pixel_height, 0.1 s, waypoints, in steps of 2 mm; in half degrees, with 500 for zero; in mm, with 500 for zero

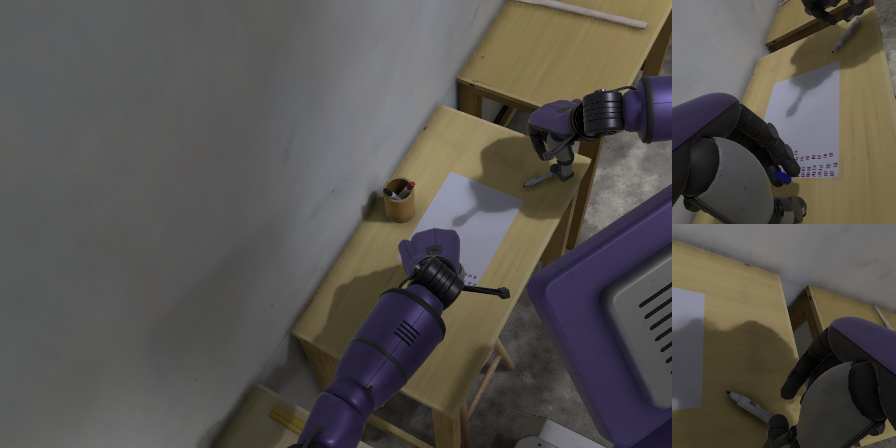R 320 1686 1173, 5 99 -10, -39 11 91, 12, tips 29 55 195, 30 110 198, 11 76 129, -17 71 116, -38 69 104. L 30 1667 843, 0 100 0, 1 0 -100, 29, tips 26 -54 218, 41 -108 219, 11 -110 220, -17 -70 116, -37 -68 104. Camera 2432, -12 85 52, 99 14 0

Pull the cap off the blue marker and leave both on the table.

R549164373500500500499t500500500i500499500m500500500r500500499l500500500 L445289366500500500499t500500500i500500501m501500500r500500500l500500500
